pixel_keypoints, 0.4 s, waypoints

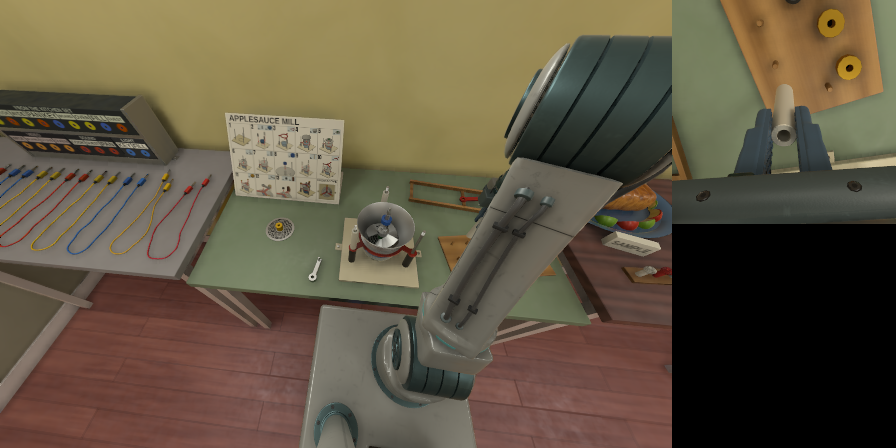R 414 -4 640, 0 59 81, -19 80 -58, 17. Base. Camera 652, 0 -59 -81

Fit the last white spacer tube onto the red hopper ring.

R655420279628472314626484318 B500500500
